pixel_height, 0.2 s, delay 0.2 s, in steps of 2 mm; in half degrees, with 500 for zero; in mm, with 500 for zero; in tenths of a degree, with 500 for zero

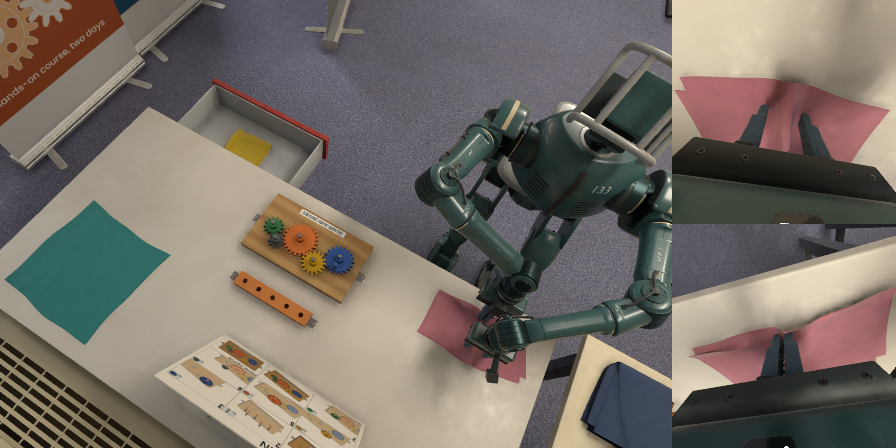R 470 1139 274, -16 96 -23, 86 2 -52, 4. L 434 1128 186, 0 100 2, -86 -1 51, 43. Base. Camera 1955, 5 90 43, 100 -6 0

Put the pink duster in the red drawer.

R483315407500500500501 L476348413500500500497 B500500500
